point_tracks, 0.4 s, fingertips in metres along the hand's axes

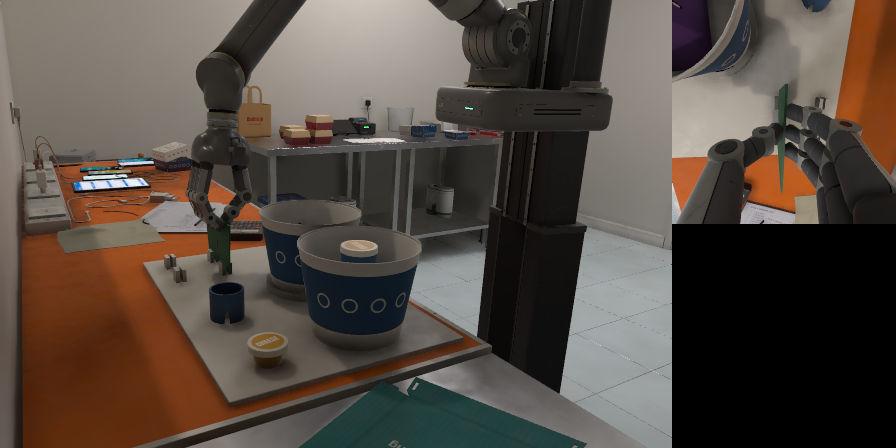R -231 -13 1066, -6 99 15, -87 2 -49, 0, tips 0 -12 175, 30 10 177, 0 9 178, -30 10 178. Base. Camera 398, 3 -96 -27
0: (220.4, 155.8, 1.048)
1: (223.5, 216.5, 1.071)
2: (213.6, 216.7, 1.061)
3 thumb: (0.000, -0.012, 0.175)
4 index: (0.030, 0.010, 0.177)
5 middle: (0.000, 0.009, 0.178)
6 ring: (-0.030, 0.010, 0.178)
base: (0.000, 0.000, 0.000)

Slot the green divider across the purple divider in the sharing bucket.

0: (220.2, 125.3, 1.032)
1: (223.2, 187.7, 1.055)
2: (212.9, 187.4, 1.047)
3 thumb: (0.000, 0.002, 0.169)
4 index: (0.030, 0.004, 0.175)
5 middle: (0.000, 0.002, 0.175)
6 ring: (-0.030, 0.004, 0.175)
